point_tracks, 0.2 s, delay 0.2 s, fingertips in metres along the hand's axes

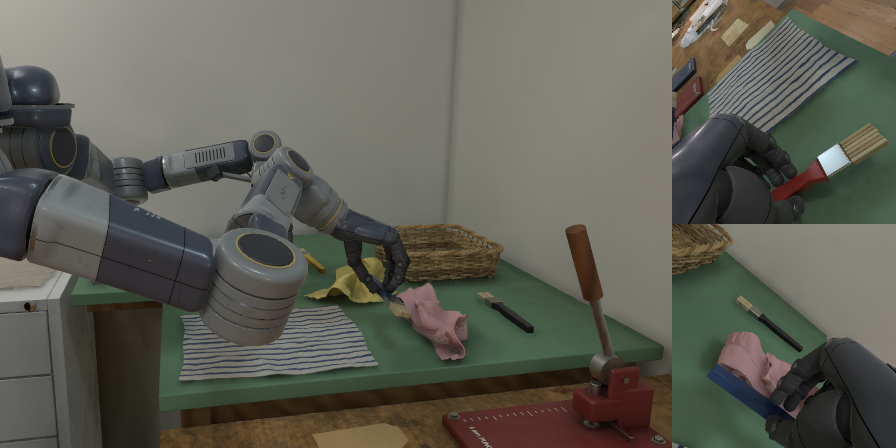R 70 93 998, 21 94 28, 94 -27 22, 10, tips 15 35 124, 21 59 125, 4 61 125, -12 54 121, -27 56 109. L -140 83 1191, -2 98 21, -14 -21 97, 16, tips 15 -31 125, 21 -62 126, 4 -62 125, -12 -61 122, -28 -57 109. Base. Camera 385, 2 -98 -21
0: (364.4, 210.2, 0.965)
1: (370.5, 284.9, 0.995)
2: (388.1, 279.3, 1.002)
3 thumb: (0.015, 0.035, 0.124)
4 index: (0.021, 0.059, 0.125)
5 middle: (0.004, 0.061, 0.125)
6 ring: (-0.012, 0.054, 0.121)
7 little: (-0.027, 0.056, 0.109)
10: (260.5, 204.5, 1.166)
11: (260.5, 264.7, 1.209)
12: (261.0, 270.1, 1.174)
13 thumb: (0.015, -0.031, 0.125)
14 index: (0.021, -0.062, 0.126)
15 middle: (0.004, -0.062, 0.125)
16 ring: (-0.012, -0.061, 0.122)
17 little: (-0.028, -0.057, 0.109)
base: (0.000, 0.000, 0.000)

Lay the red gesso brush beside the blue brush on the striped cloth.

0: (308.8, 216.9, 0.956)
1: (320.4, 290.9, 0.987)
2: (332.5, 286.9, 0.992)
3 thumb: (0.016, 0.047, 0.120)
4 index: (0.021, 0.052, 0.122)
5 middle: (0.005, 0.054, 0.122)
6 ring: (-0.012, 0.053, 0.121)
10: (260.5, 204.8, 1.166)
11: (260.6, 266.0, 1.202)
12: (260.9, 269.2, 1.181)
13 thumb: (0.016, -0.047, 0.119)
14 index: (0.020, -0.052, 0.123)
15 middle: (0.004, -0.059, 0.124)
16 ring: (-0.013, -0.059, 0.121)
